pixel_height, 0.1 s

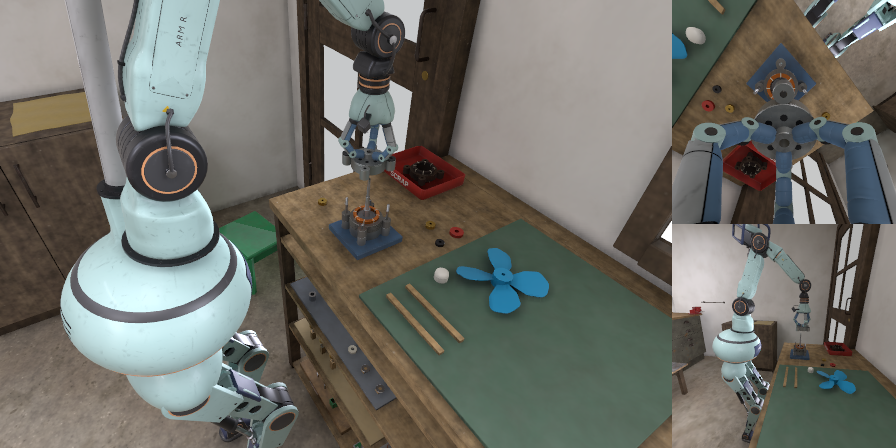R 78 457 789, 0 100 1, -72 0 69, 20, tips 0 -18 131, 16 9 131, -16 9 131. Base. Camera 666, 1 63 77, 100 -1 0

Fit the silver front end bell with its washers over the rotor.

R368170187499500500485t500507495i489494492m511494493 B500500500
